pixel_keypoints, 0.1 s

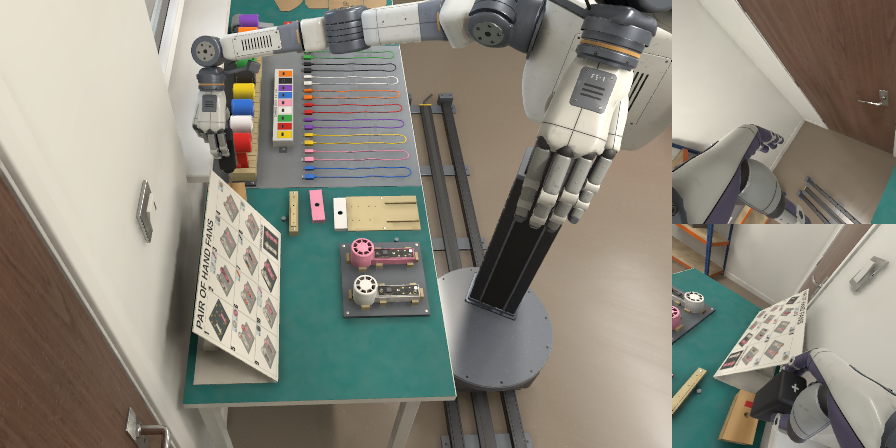R -271 -191 1479, 5 61 79, -8 79 -61, 36, tips 10 21 124, 24 70 125, 7 73 125, -11 42 56, -22 42 51. L 230 -53 685, -2 60 80, 41 -72 55, 96, tips 15 12 123, 21 -106 124, 4 -106 125, -13 -107 122, -28 -104 102. Base. Camera 1342, 2 -60 -80

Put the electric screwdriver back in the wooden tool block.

R378325500389372497387391503t506534488i498484495m499481493r500500500l501499500 L738306500 B500500500
